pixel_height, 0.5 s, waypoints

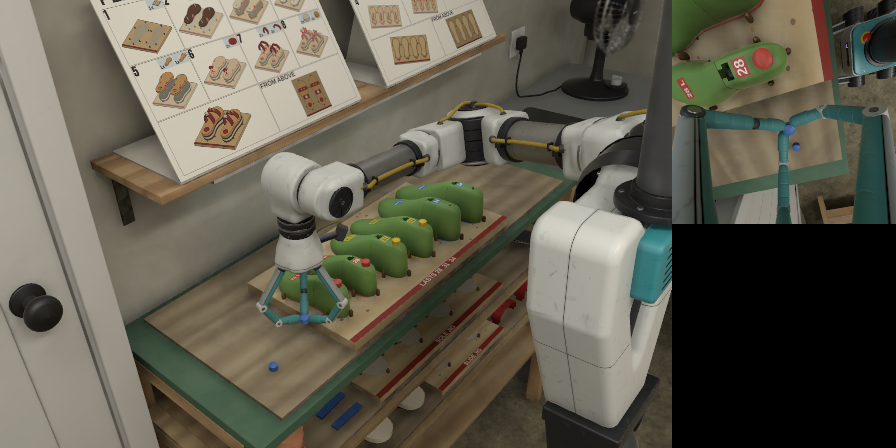R -89 743 859, -1 100 0, 2 0 -100, 9, tips 0 -5 166, 13 7 167, -12 6 167. Base. Camera 785, -3 53 85, 100 5 0

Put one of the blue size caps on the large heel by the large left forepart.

R348268106500500499491t500501500i494498497m506498497 B500500500
